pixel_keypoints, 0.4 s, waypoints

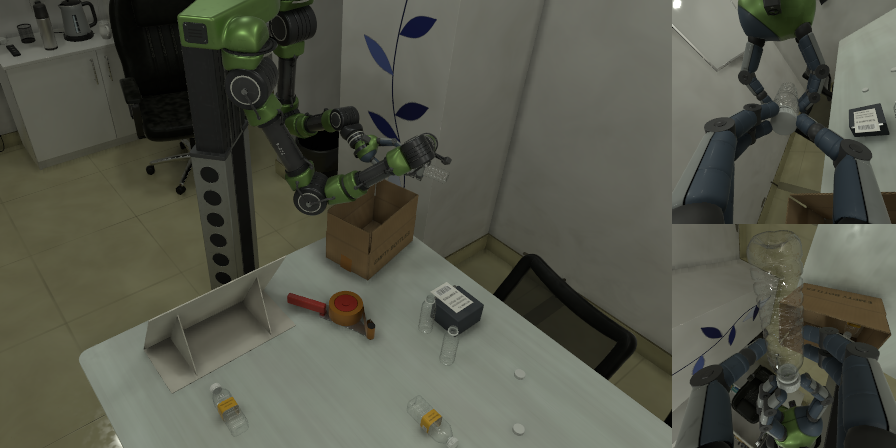R 265 -179 1786, 5 34 94, -45 85 -28, 35, tips 0 -26 144, 12 26 146, -12 26 146. L 205 -203 1801, 91 33 -24, -37 92 -12, 21, tips 0 21 145, 12 -14 146, -12 -19 146. Base. Camera 2131, 2 -78 -62

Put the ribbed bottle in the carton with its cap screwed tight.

R587386500586405499581421501t500515495i500487497m500488497 L529386500564408508564399494t500487496i500509497m500513496 B500500501
